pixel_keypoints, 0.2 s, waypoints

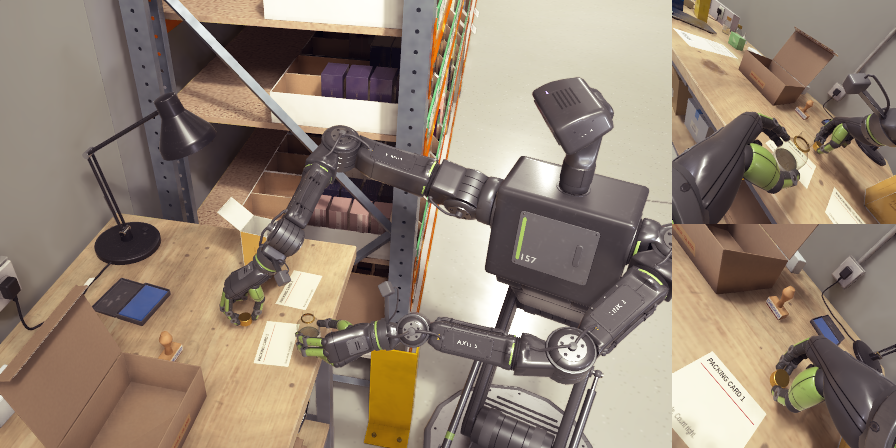R -203 208 1434, 1 82 58, -98 11 -13, 22, tips 15 29 124, 24 66 125, 6 66 125, -10 40 64, -21 39 58. L -51 228 1353, -68 -8 73, 68 -43 59, 44, tips 15 -17 124, 24 -76 126, 7 -76 125, -10 -40 66, -21 -39 59. Camera 1045, -1 -81 -59

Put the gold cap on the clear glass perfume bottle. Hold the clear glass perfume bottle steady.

R402554482413614484402619483t503527490i498486496m499487495r500500497l501500498 L514676500482650496467668504t502471493i499514497m499513496r500500497l501500497
